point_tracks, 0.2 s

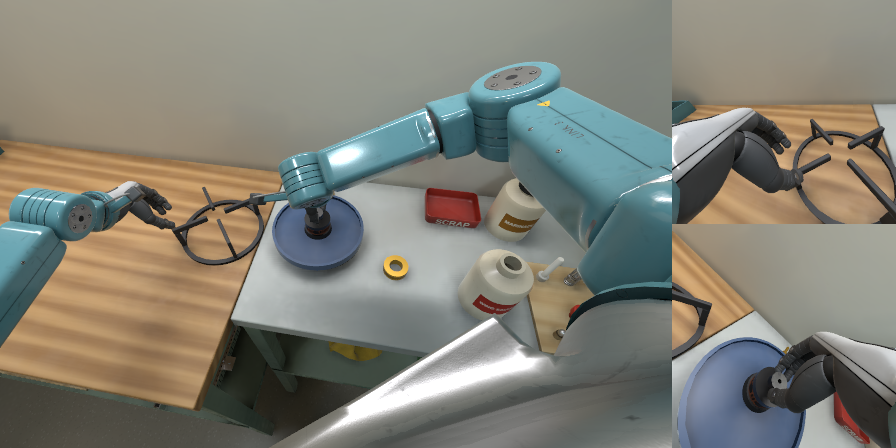R -41 -25 667, 1 62 79, 16 -78 61, 20, tips 15 29 124, 24 65 125, 6 63 124. L -355 -18 641, 37 39 85, 51 68 -53, 37, tips 15 -21 124, 21 -72 125, 4 -73 125. Base. Head -28 52. Camera 608, 0 -62 -79
0: (312.6, 169.9, 0.572)
1: (314.5, 218.5, 0.655)
2: (318.1, 204.7, 0.679)
3: (0.015, 0.029, 0.124)
4: (0.024, 0.065, 0.125)
5: (0.006, 0.063, 0.124)
10: (108.2, 186.5, 0.540)
11: (168.1, 223.7, 0.627)
12: (162.3, 205.7, 0.656)
13: (0.015, -0.021, 0.124)
14: (0.021, -0.072, 0.125)
15: (0.004, -0.073, 0.125)
base: (0.000, 0.000, 0.000)
head: (-0.487, 0.908)

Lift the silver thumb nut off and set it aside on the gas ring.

0: (313.1, 169.6, 0.573)
1: (317.5, 215.8, 0.659)
2: (315.1, 207.2, 0.675)
3: (0.017, 0.041, 0.121)
4: (0.023, 0.059, 0.123)
5: (0.006, 0.060, 0.123)
10: (108.5, 186.5, 0.540)
11: (168.2, 223.7, 0.627)
12: (162.5, 205.8, 0.657)
13: (0.015, -0.020, 0.124)
